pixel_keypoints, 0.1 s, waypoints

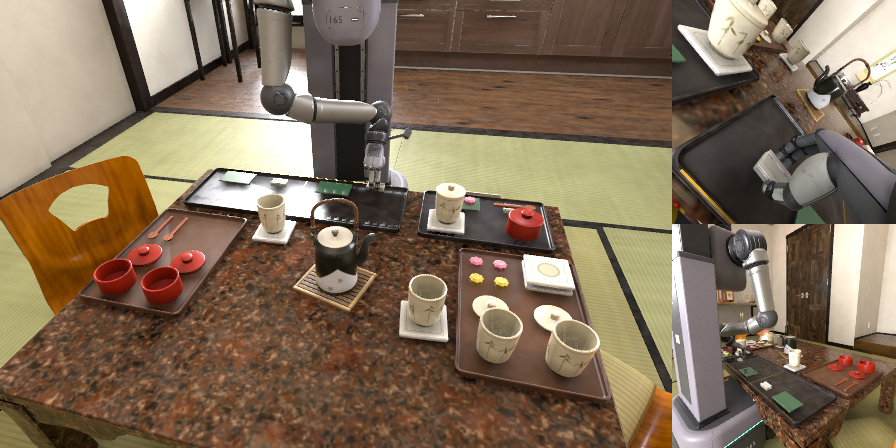R 116 -115 1226, 2 81 59, -26 57 -78, 24, tips 13 21 104, 20 58 105, 5 57 106, -8 36 47. Base. Camera 996, -3 -81 -58

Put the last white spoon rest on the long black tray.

R543385504543438499541445508t499510498i499496499m500494498r500500500 B500500500
